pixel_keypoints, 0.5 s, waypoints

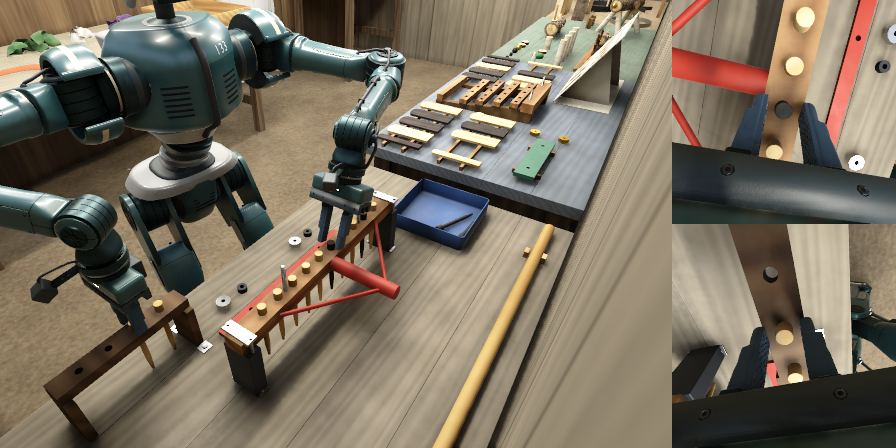R -341 163 714, 1 79 61, -82 -34 46, 30. L -9 30 838, -20 92 33, -83 -34 45, 30. Base. Camera 702, -1 -79 -61

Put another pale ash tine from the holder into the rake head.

R274569505301650515294642495 L507437504490520495498526511 B500500500
